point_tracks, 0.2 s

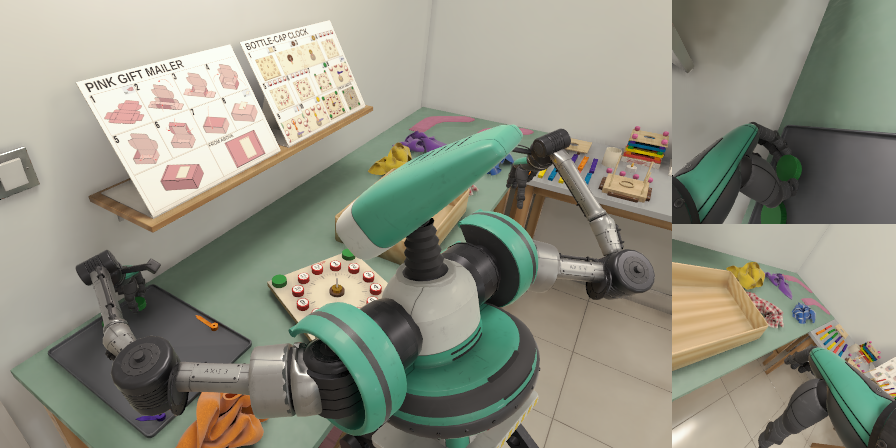R 498 -84 1259, -3 84 54, 11 -54 84, 96, tips 15 -12 123, 21 106 124, 4 106 125, -13 107 122, -28 104 102. L -497 193 1133, -1 83 56, 19 55 -82, 31, tips 15 -23 124, 24 -69 125, 6 -69 125, -10 -40 60, -21 -40 54. Base. Camera 824, 1 -84 -55
0: (525.5, 152.9, 1.194)
1: (519.2, 203.4, 1.211)
2: (510.1, 183.2, 1.308)
3: (0.015, -0.012, 0.123)
4: (0.021, 0.106, 0.124)
5: (0.004, 0.106, 0.125)
6: (-0.013, 0.107, 0.122)
7: (-0.028, 0.104, 0.102)
10: (123.6, 262.7, 1.066)
11: (134.0, 307.5, 1.112)
12: (137.5, 293.4, 1.153)
13: (0.015, -0.023, 0.124)
14: (0.024, -0.069, 0.125)
15: (0.006, -0.069, 0.125)
16: (-0.010, -0.040, 0.060)
17: (-0.021, -0.040, 0.054)
base: (0.000, 0.000, 0.000)

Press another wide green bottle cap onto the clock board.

0: (525.7, 152.9, 1.193)
1: (519.4, 203.3, 1.210)
2: (510.3, 183.1, 1.307)
10: (130.6, 262.0, 1.043)
11: (141.8, 304.2, 1.100)
12: (144.7, 293.6, 1.129)
13: (0.018, -0.048, 0.116)
14: (0.022, -0.054, 0.121)
15: (0.005, -0.057, 0.120)
16: (-0.010, -0.041, 0.058)
17: (-0.021, -0.040, 0.053)
